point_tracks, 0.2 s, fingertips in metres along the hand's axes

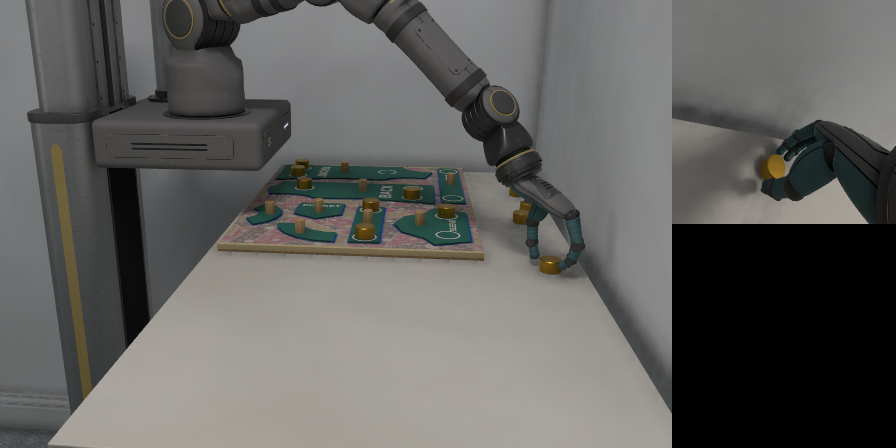R 301 44 971, 0 95 30, 69 22 -69, 36, tips 12 15 105, 18 63 106, 3 64 106. Base. Camera 365, 0 -95 -31
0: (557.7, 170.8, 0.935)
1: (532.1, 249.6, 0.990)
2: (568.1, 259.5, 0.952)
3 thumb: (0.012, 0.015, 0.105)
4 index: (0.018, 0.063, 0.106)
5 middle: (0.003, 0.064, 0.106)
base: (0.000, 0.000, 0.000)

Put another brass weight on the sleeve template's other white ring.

0: (557.4, 175.9, 0.937)
1: (535.5, 255.3, 0.989)
2: (563.9, 263.2, 0.958)
3 thumb: (0.012, 0.021, 0.104)
4 index: (0.018, 0.056, 0.105)
5 middle: (0.003, 0.059, 0.105)
